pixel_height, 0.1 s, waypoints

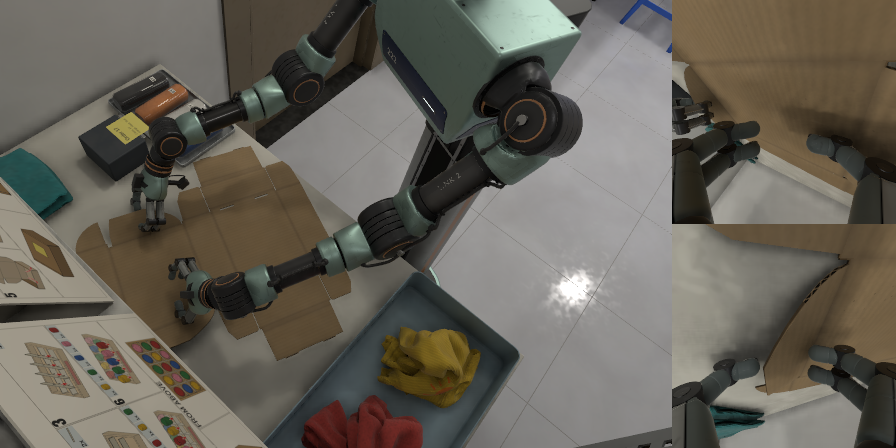R -338 1066 606, -33 85 -42, 53 -20 -82, 46, tips 0 -32 129, 12 31 131, -12 31 131. L -227 1054 427, -62 72 31, 12 48 -87, 45, tips 0 31 129, 12 -31 131, -12 -31 131. Base. Camera 1080, 11 86 51, 99 -12 0

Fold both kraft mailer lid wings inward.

R141224015500500500501t500500501m500500500 L176290020501500499502t500501501i500499500m500500500 B500500500
